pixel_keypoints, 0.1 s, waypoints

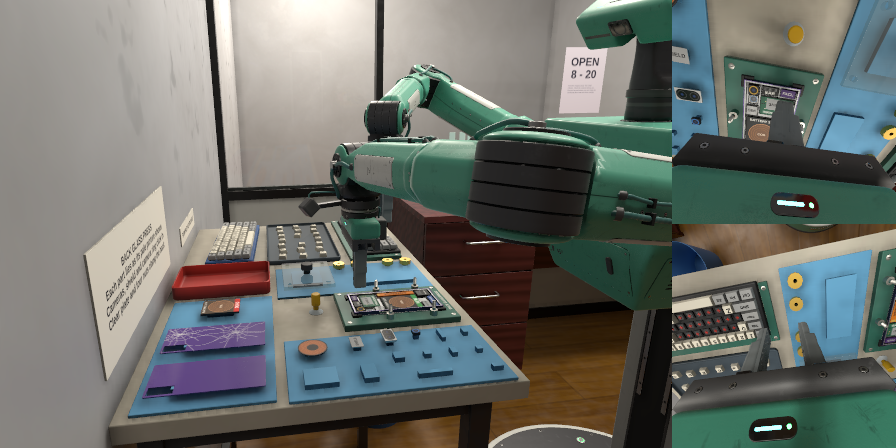R 107 -22 1026, 1 96 27, 15 26 -95, 36. L 42 100 827, 1 96 27, -15 -27 95, 0. Base. Camera 377, -1 -96 -27

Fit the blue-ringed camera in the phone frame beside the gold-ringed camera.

R548404499544480499550489500 L542488448538583463544597437 B500500500
